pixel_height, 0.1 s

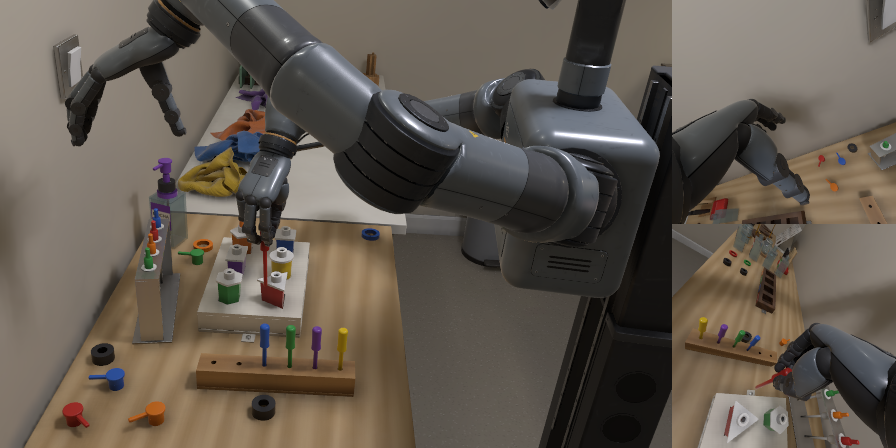R -86 545 976, -1 100 0, -41 0 -91, 6, tips 16 34 123, 24 54 124, 6 59 124, -13 42 57. L -247 302 806, 0 100 0, 98 0 20, 96, tips 17 13 122, 29 -106 123, 6 -107 125, -18 -107 121. Base. Camera 764, 3 47 88, 100 -6 0

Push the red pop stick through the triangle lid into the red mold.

R274217230500501499494t501513495i499494497m500493497r500499500 L130126462 B500500500
